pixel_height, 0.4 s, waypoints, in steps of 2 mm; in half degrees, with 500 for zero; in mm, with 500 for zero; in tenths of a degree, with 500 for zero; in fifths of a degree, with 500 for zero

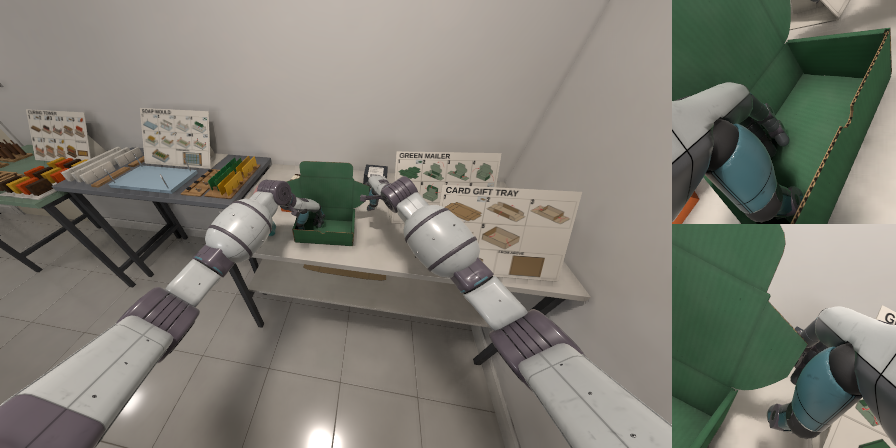R 133 527 732, -14 92 37, 2 -37 93, 38, tips 21 29 153, 30 88 154, 6 87 154. L -103 631 685, 2 100 -2, -67 0 -74, 54, tips 22 -21 152, 30 -98 154, 6 -93 153. Base. Head 4 42. Camera 1433, 0 66 75, 100 0 0

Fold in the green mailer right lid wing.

R361209449505501500499t500500500i499499500m500500500 L310233385500500501501t500500501i499503500m500497501 B500500500
